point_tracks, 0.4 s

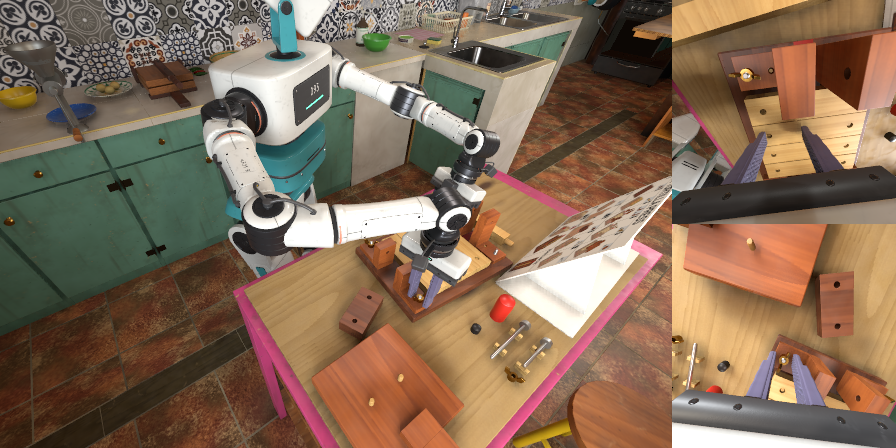R 192 164 726, -1 73 68, -71 -48 52, 30. L 266 20 877, -28 80 53, 50 59 -63, 64. Base. Camera 678, 1 -73 -68
0: (430.4, 260.7, 0.644)
1: (428.7, 301.8, 0.713)
2: (410.2, 288.6, 0.739)
10: (452.2, 193.3, 0.814)
11: (442.4, 239.9, 0.851)
12: (421.3, 221.4, 0.904)
base: (0.000, 0.000, 0.000)

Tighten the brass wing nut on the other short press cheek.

0: (432.2, 254.7, 0.631)
1: (431.0, 296.4, 0.701)
2: (411.0, 284.5, 0.724)
10: (452.2, 193.6, 0.814)
11: (442.4, 240.2, 0.852)
12: (421.3, 221.7, 0.904)
